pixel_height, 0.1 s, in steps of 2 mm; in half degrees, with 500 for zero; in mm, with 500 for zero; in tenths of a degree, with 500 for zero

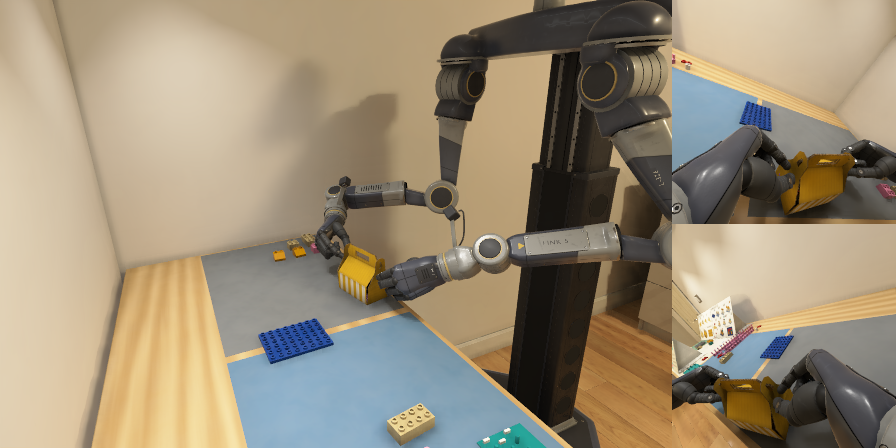R 4 407 931, 50 47 -73, -82 0 -57, 0, tips 15 36 124, 16 56 125, 6 43 74, -9 40 66, -21 39 60. L 90 411 808, -50 47 72, 82 0 57, 0, tips 15 -36 124, 16 -57 125, 6 -44 74, -10 -40 66, -21 -39 59. Base. Camera 1263, -2 33 94, 100 5 0

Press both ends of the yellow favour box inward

R344253428500500500501t500498500i499503501m500500500r500500500l500500500 L383275426500500500501t500502500i499496501m500501500r500500500l501500500 B500500500
